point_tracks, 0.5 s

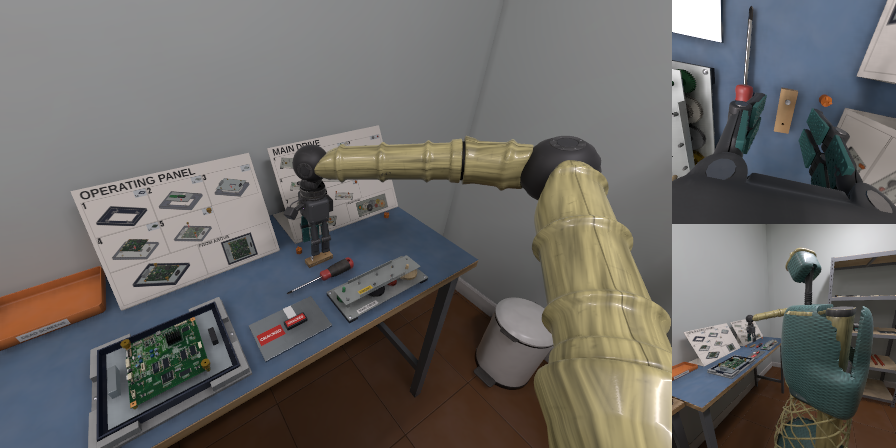R -57 48 838, 0 82 57, -45 -51 73, 56. Base. Head -20 35. Camera 605, 0 -81 -58
0: (312.5, 203.3, 0.769)
1: (320.1, 248.2, 0.810)
2: (309.2, 233.0, 0.865)
base: (0.000, 0.000, 0.000)
head: (-0.341, 0.619)

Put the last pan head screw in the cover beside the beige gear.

0: (312.6, 205.3, 0.773)
1: (320.1, 249.8, 0.814)
2: (309.3, 234.5, 0.870)
